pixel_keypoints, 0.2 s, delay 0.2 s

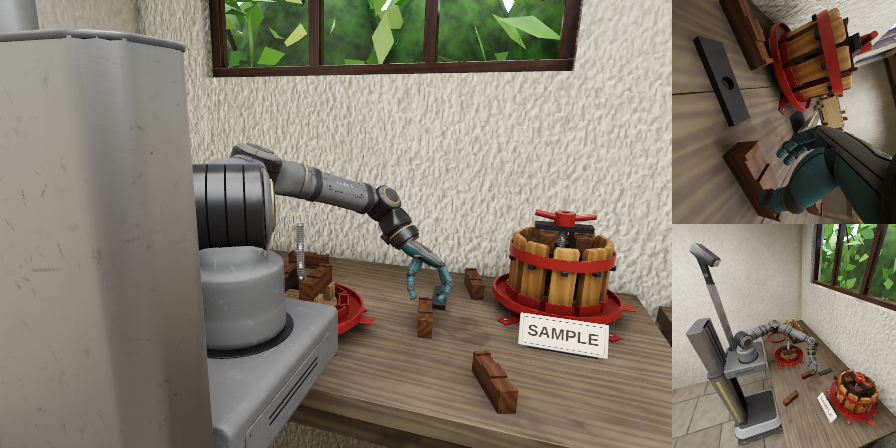R 190 149 941, -9 98 -17, 98 6 -18, 42, tips 13 12 104, 21 66 105, 5 67 105. Base. Camera 444, 0 -97 -26

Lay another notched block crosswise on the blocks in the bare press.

R591538507576621506601624509t500506500i499495500m500495500 B500500500
